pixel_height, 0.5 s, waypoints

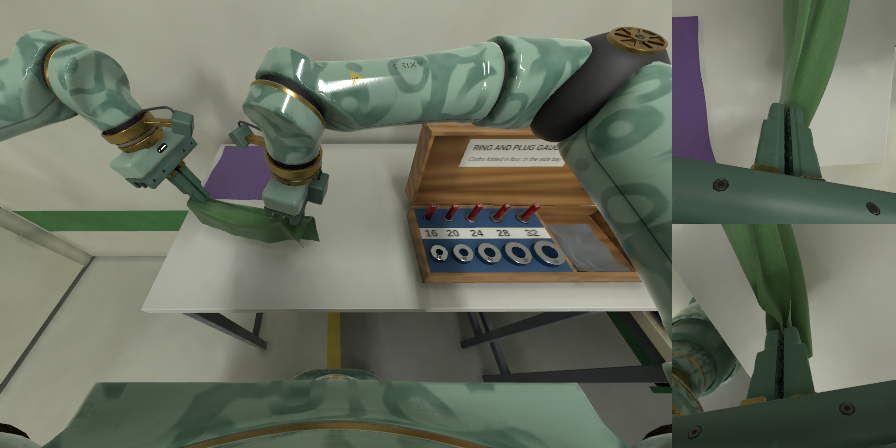R -69 319 243, -12 99 8, 26 -5 96, 3. L -266 322 301, 23 97 -2, -27 5 -96, 3. Base. Head 0 54. Camera 481, 0 81 58, 100 0 0

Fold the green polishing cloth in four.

R333225165504530497501 L246182161505530497501 B500500500 E500500
